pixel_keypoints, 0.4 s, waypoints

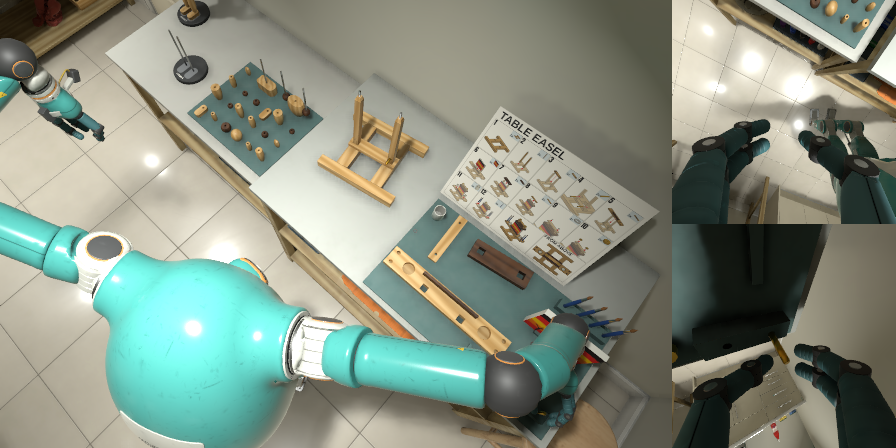R 477 434 927, -2 92 40, 77 27 -58, 22, tips 0 -20 145, 12 19 146, -12 19 146. L -581 -213 951, 2 36 93, 95 30 -13, 30, tips 0 25 146, 12 -23 147, -12 -23 147. Base. Camera 1102, -2 -36 -93

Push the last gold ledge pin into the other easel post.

R717720500698774495712784504t500508500i500493500m500493500 L221315500263367501246361500t500501500i500500500m500500500 B500500500
